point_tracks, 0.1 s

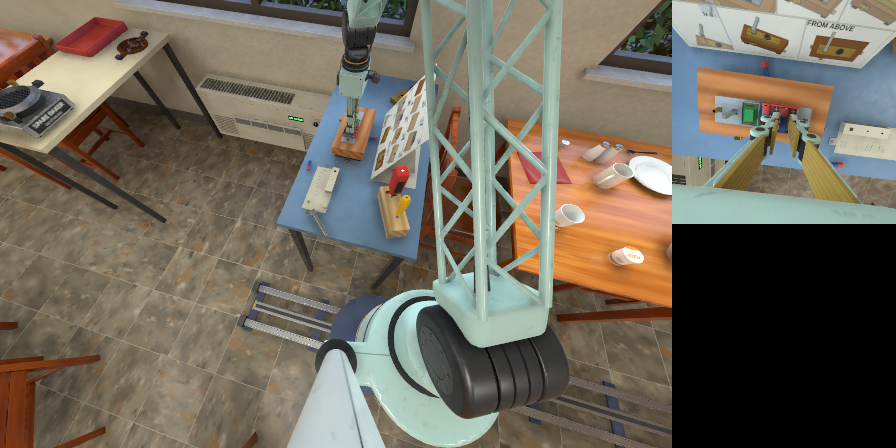R 64 -421 953, 0 43 90, -27 87 -41, 19. Base. Camera 793, 0 -43 -90
0: (352.1, 97.6, 0.844)
1: (351.2, 120.8, 0.961)
2: (349.0, 127.2, 0.945)
base: (0.000, 0.000, 0.000)

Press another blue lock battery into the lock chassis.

0: (352.0, 97.5, 0.844)
1: (351.2, 120.8, 0.961)
2: (348.9, 127.1, 0.944)
